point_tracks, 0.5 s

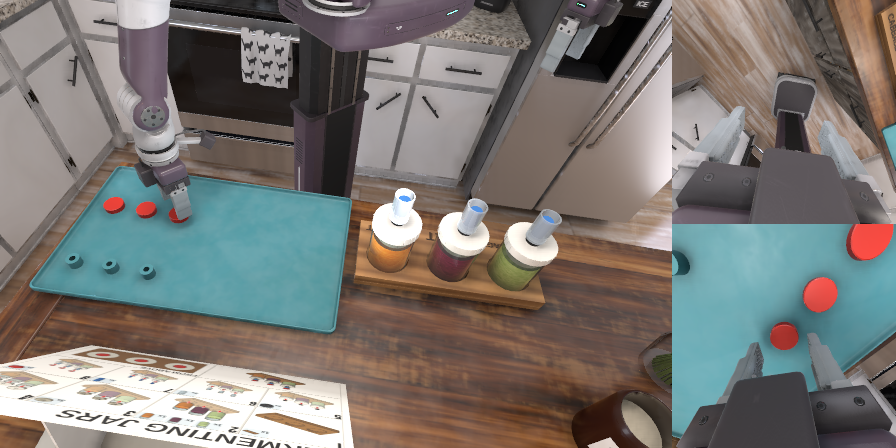R -328 -44 783, -9 65 76, -65 -61 45, 58. L 465 -342 783, -8 64 76, -77 45 -45, 94. Base. Camera 641, 8 -64 -76
0: (159.9, 155.6, 0.693)
1: (184.2, 212.7, 0.766)
2: (166.5, 190.6, 0.801)
10: (597.2, -8.7, 0.691)
11: (547.6, 63.2, 0.757)
12: (575.6, 49.3, 0.808)
base: (0.000, 0.000, 0.000)

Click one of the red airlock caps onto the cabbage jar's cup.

0: (161.9, 165.1, 0.710)
1: (185.4, 220.1, 0.783)
2: (168.2, 198.0, 0.818)
10: (597.1, -8.8, 0.691)
11: (547.5, 63.2, 0.757)
12: (575.5, 49.3, 0.808)
